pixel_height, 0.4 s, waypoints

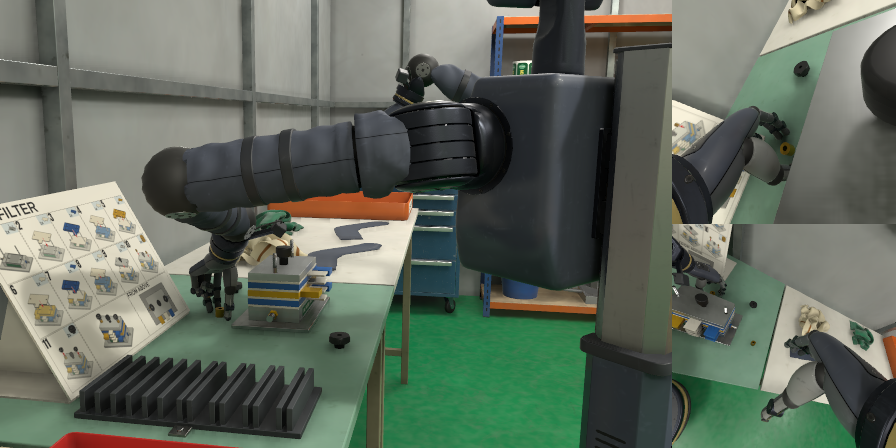R 110 107 1437, 10 98 -17, -91 16 38, 96, tips 15 -12 123, 21 106 124, 4 106 125, -13 107 122, -28 104 102. L -229 384 1225, 0 100 1, 58 1 -81, 47, tips 15 -16 124, 24 -77 126, 6 -78 126, -10 -40 66, -21 -39 60. Base. Camera 398, 0 17 99, 100 -1 0

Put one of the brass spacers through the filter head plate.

R383163291500501500500t500500500 L220309013498501500486t500492500i500509500m500508500r500500500l500500500 B500500500
